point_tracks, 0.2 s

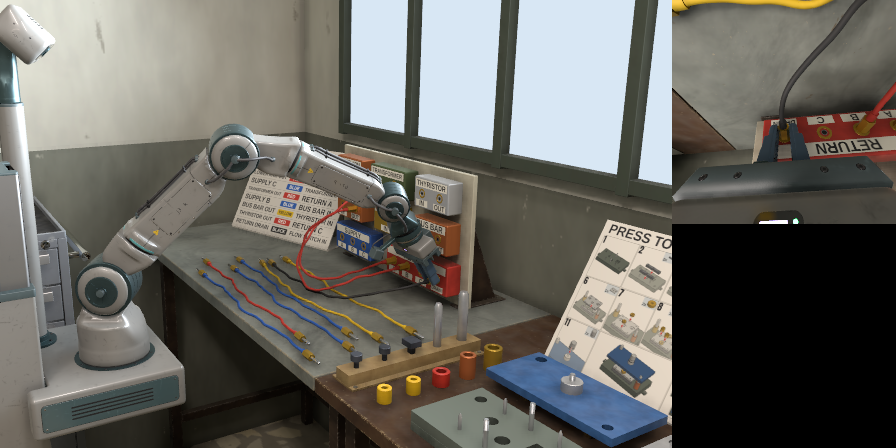R 217 123 1648, 44 76 48, -52 -23 83, 15. Base. Camera 611, 0 -97 -25
0: (409.3, 237.2, 1.591)
1: (434.4, 278.8, 1.634)
2: (424.9, 274.4, 1.663)
base: (0.000, 0.000, 0.000)

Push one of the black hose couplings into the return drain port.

0: (408.2, 237.7, 1.589)
1: (431.7, 278.0, 1.639)
2: (426.2, 275.5, 1.655)
base: (0.000, 0.000, 0.001)
